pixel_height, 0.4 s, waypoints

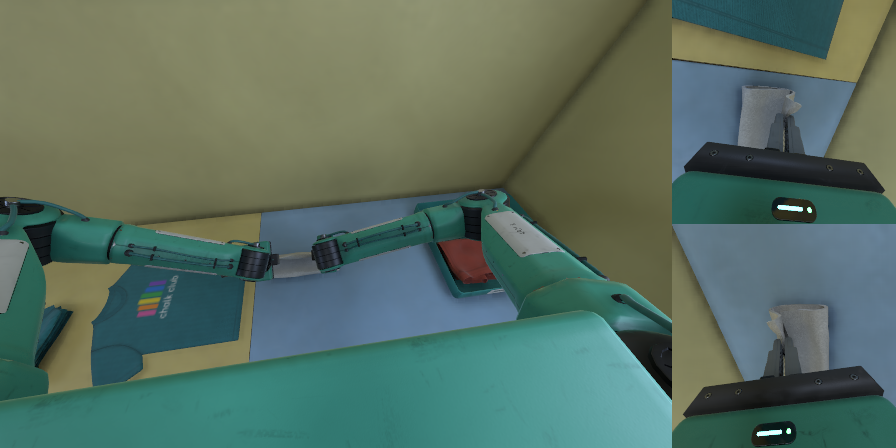R -36 670 393, -8 85 51, 11 52 -85, 4. L -222 669 367, -8 85 51, -12 -52 85, 4. Base. Head -8 52. Camera 727, 0 79 61, 100 0 0

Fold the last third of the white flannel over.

R325261034517500503499 L270268036518501502496 B500500500
